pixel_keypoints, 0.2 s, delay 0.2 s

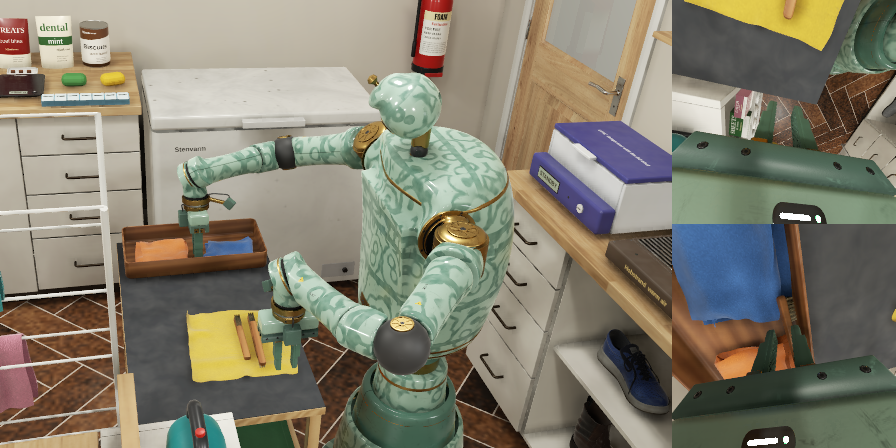R -356 71 1989, -3 93 36, 29 36 -89, 21. L -100 275 1545, -8 86 51, 96 -8 28, 22. Base. Camera 1132, 8 -86 -50

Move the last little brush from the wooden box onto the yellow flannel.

R359478500360539498362547497 L452632500 B500500500
